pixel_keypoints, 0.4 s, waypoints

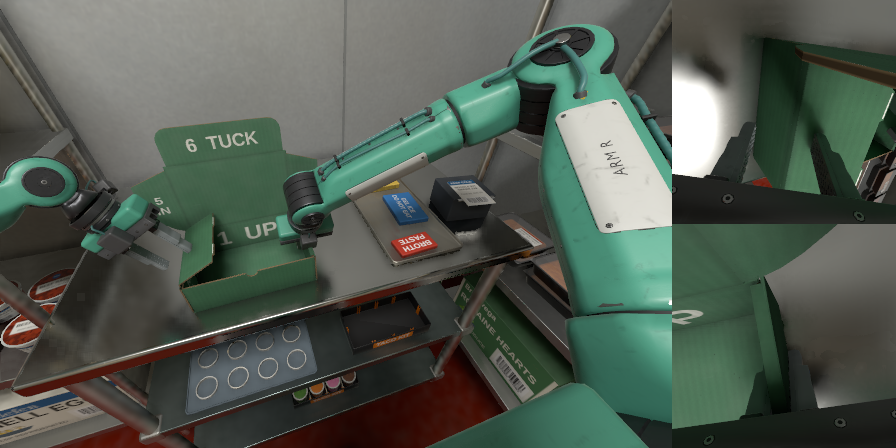R -78 45 646, -14 43 89, 95 -19 23, 10. L -314 59 521, 50 57 65, 82 -56 -15, 52. Base. Head -18 40. Camera 469, 0 -77 -64

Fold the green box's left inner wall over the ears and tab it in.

R469506529463536528472533525 L282488512360525509331557510 B500500500
